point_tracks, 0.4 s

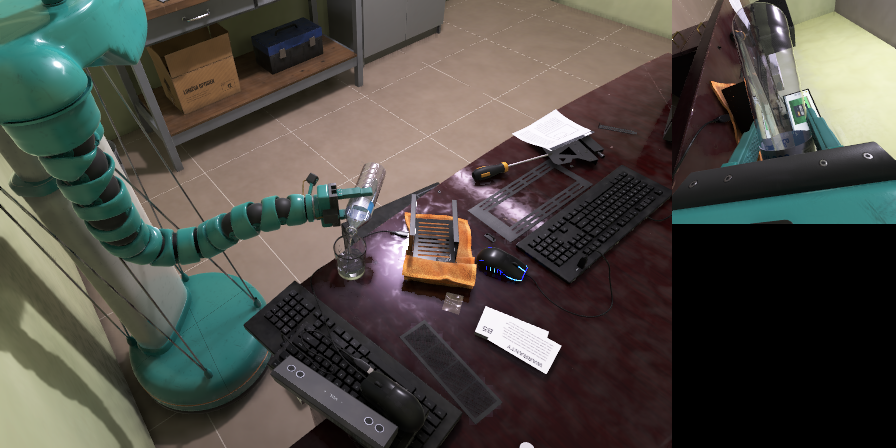R 79 -56 1126, 99 -11 -1, -8 -64 -77, 58. Camera 929, -7 -68 -73
0: (318.7, 206.0, 1.127)
1: (367.3, 211.0, 1.156)
2: (366.4, 189.6, 1.096)

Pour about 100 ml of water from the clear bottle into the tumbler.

0: (317.7, 195.8, 1.105)
1: (366.1, 207.7, 1.133)
2: (367.4, 180.9, 1.092)
